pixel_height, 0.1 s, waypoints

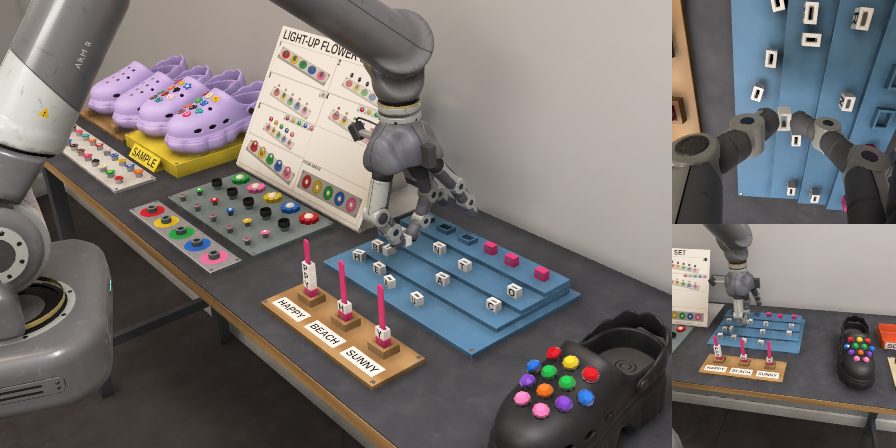R 60 582 1103, 0 100 0, 78 0 63, 8, tips 0 -16 176, 30 112 167, 0 15 178, -30 112 167. Base. Camera 666, -3 45 89, 100 7 0

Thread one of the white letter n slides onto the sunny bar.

R398235099499500500492t500503498i500504497m500494498r500500500 B501500500
